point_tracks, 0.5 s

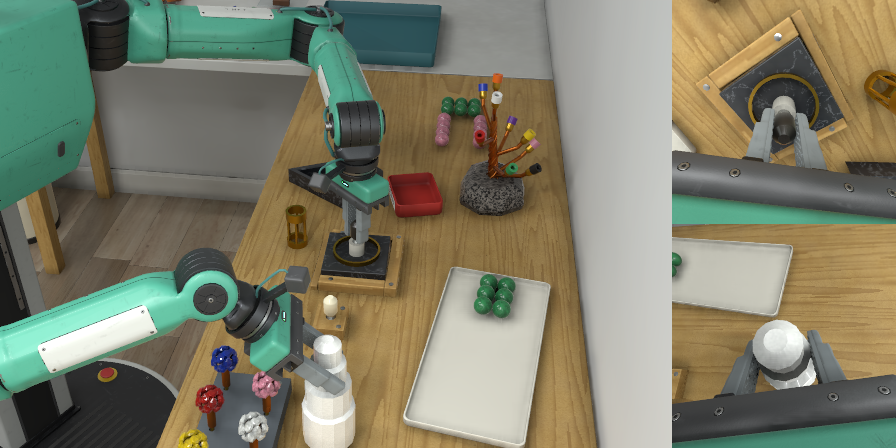R -4 187 1092, 72 55 42, 4 58 -82, 48. L 35 13 1440, 1 81 58, -62 -45 64, 20. Camera 924, -1 -81 -58
0: (261.7, 320.6, 1.041)
1: (330.8, 349.0, 1.120)
2: (332.5, 386.5, 1.065)
10: (355.8, 170.8, 1.370)
11: (347.9, 225.2, 1.453)
12: (363.0, 236.0, 1.427)

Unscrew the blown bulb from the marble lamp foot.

0: (260.9, 319.2, 1.040)
1: (330.3, 350.4, 1.114)
2: (331.8, 382.0, 1.068)
10: (355.0, 170.5, 1.371)
11: (345.8, 231.7, 1.437)
12: (363.7, 229.2, 1.443)
